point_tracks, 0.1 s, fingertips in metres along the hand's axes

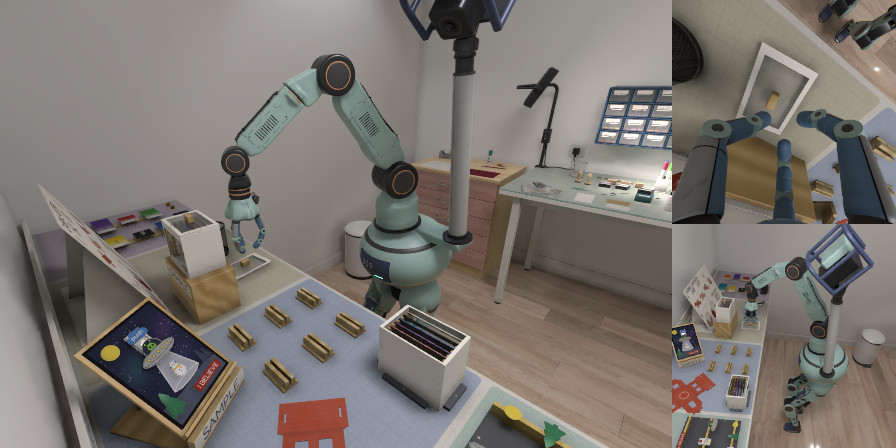R -266 63 988, 2 93 36, 74 23 -63, 35, tips 0 -25 146, 22 13 146, -22 13 146. Base. Camera 534, -3 -92 -40
0: (240.5, 205.9, 0.944)
1: (240.3, 241.8, 1.005)
2: (250.9, 246.8, 0.971)
3 thumb: (0.000, -0.025, 0.146)
4 index: (0.022, 0.013, 0.146)
5 middle: (-0.022, 0.013, 0.146)
base: (0.000, 0.000, 0.000)

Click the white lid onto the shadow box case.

0: (238.6, 210.1, 0.959)
1: (237.7, 245.1, 1.019)
2: (248.7, 250.1, 0.987)
3 thumb: (0.000, -0.026, 0.146)
